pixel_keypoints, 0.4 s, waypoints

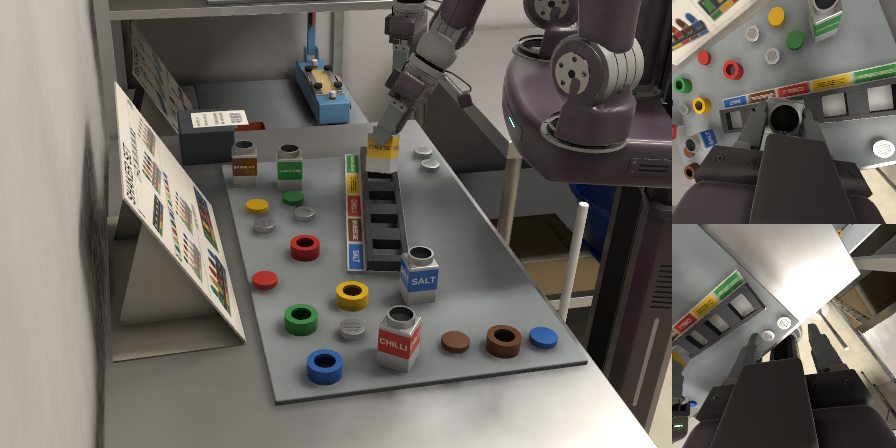R 143 -309 1742, -2 86 50, 38 -46 80, 66. L 87 -158 1532, -50 81 31, 32 -16 94, 47. Base. Camera 796, 2 -86 -51

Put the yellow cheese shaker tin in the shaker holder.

R572187500 L582272525548343529546359537 B500500500
